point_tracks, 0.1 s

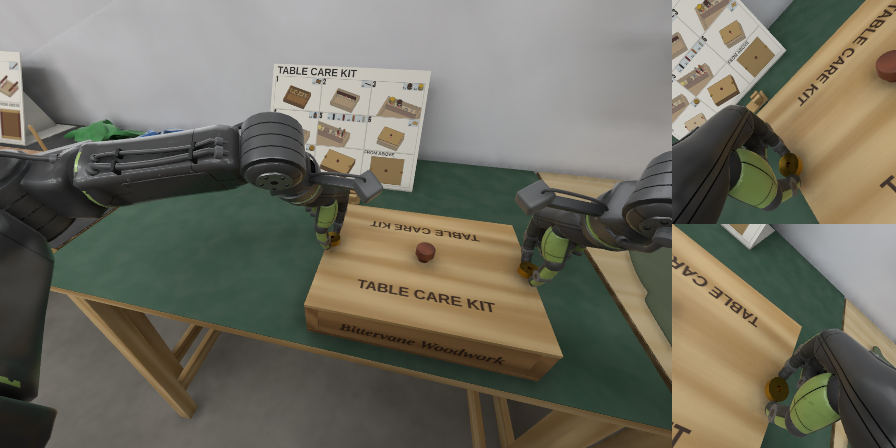R 298 67 438, 0 79 62, 23 -60 76, 17, tips 15 25 124, 16 68 125, 7 45 69, -10 42 62, -22 41 55. L -7 21 494, 0 78 63, -43 57 -70, 11, tips 15 -29 124, 15 -65 125, 7 -45 63, -10 -43 56, -22 -42 51. Base. Camera 416, 0 -78 -63
0: (570.5, 201.2, 0.364)
1: (534.3, 275.6, 0.424)
2: (527.3, 258.3, 0.452)
3: (0.015, 0.025, 0.124)
4: (0.016, 0.068, 0.125)
5: (0.007, 0.045, 0.069)
6: (-0.010, 0.042, 0.062)
7: (-0.022, 0.041, 0.055)
10: (329.7, 173.2, 0.419)
11: (326.7, 240.5, 0.483)
12: (334.5, 229.7, 0.505)
13: (0.015, -0.029, 0.124)
14: (0.015, -0.065, 0.125)
15: (0.007, -0.045, 0.063)
16: (-0.010, -0.043, 0.056)
17: (-0.022, -0.042, 0.051)
base: (0.000, 0.000, 0.000)

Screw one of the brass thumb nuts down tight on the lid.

0: (570.8, 201.1, 0.364)
1: (534.4, 275.1, 0.425)
2: (527.6, 258.4, 0.452)
3: (0.003, 0.027, 0.124)
4: (0.027, 0.065, 0.125)
5: (0.007, 0.045, 0.070)
10: (329.6, 173.7, 0.419)
11: (327.9, 238.9, 0.488)
12: (333.0, 231.9, 0.502)
13: (0.015, -0.040, 0.121)
14: (0.017, -0.054, 0.122)
17: (-0.021, -0.042, 0.051)
